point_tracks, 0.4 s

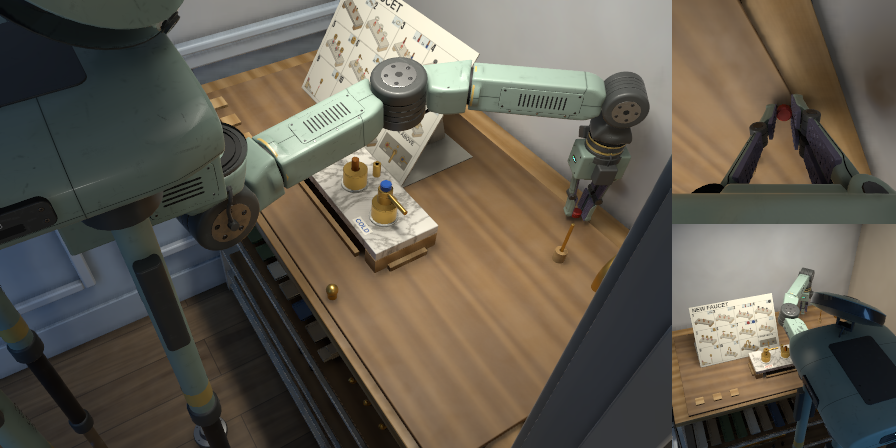R 465 -33 1116, 0 68 73, 100 0 -1, 18. Base. Camera 838, 0 -68 -73
0: (597.4, 158.2, 1.028)
1: (567.1, 205.8, 1.116)
2: (586.8, 205.8, 1.116)
base: (0.000, 0.000, 0.000)

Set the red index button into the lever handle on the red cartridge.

0: (582.4, 126.7, 0.986)
1: (556.5, 178.6, 1.074)
2: (567.5, 178.6, 1.074)
